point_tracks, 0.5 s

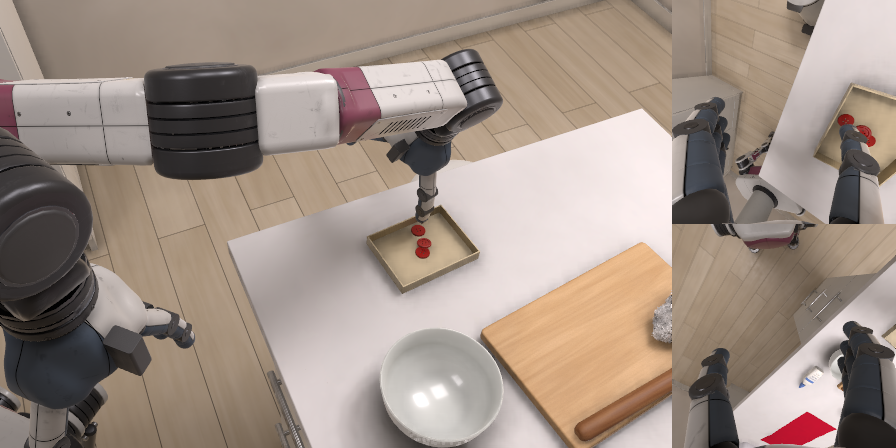R -177 139 528, -1 62 78, 37 -72 58, 126, tips 0 -75 145, 23 74 147, 0 74 147, -23 74 147. L 83 -76 983, -26 33 91, 56 82 -13, 126, tips 0 76 145, 23 -74 147, 0 -74 146, -23 -74 147. Camera 793, 1 -63 -78
0: (62.5, 322.1, 0.434)
1: (51.6, 489.6, 0.485)
2: (158.0, 324.7, 0.570)
3: (0.000, -0.075, 0.145)
4: (0.023, 0.074, 0.147)
5: (0.000, 0.074, 0.147)
6: (-0.023, 0.074, 0.147)
10: (423.8, 134.0, 0.874)
11: (421.1, 211.5, 0.974)
12: (363.7, 130.5, 0.992)
13: (0.000, 0.076, 0.145)
14: (0.023, -0.074, 0.147)
15: (0.000, -0.074, 0.146)
16: (-0.023, -0.074, 0.147)

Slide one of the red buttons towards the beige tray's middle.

0: (63.3, 322.4, 0.434)
1: (52.1, 489.6, 0.485)
2: (158.4, 324.9, 0.571)
10: (423.8, 137.7, 0.881)
11: (421.1, 214.0, 0.981)
12: (364.2, 133.4, 0.999)
14: (0.023, -0.073, 0.147)
16: (-0.023, -0.073, 0.147)
